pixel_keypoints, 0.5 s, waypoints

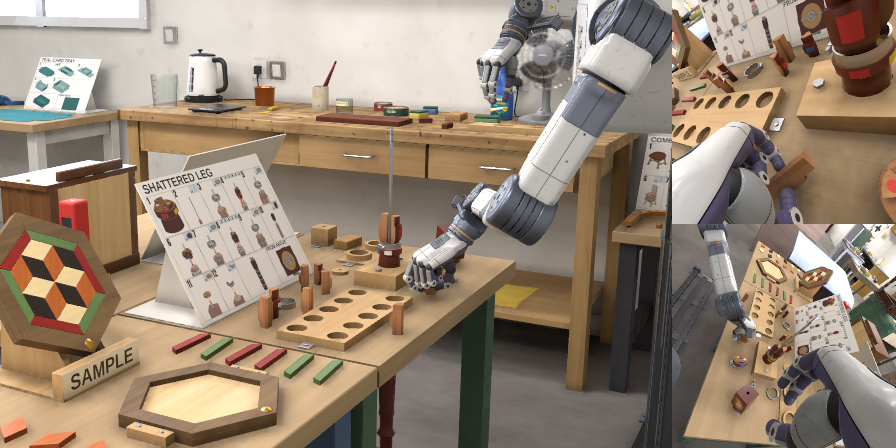R 380 -294 2181, 0 97 23, -72 16 -67, 30, tips 14 26 125, 21 78 126, 4 63 126, -10 43 56, -22 42 51. L 194 145 1970, -3 95 32, 97 -5 24, 11, tips 18 -28 107, 18 -63 108, 6 -45 64, -10 -41 58, -22 -41 52. Base. Camera 587, 0 -97 -23

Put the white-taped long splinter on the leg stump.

R664232500669309501654311499t500500500m500500500r500500500l500500500 L594504462594559489582558493t499499499i500504498m500500503r500500502l501501502 B500500500
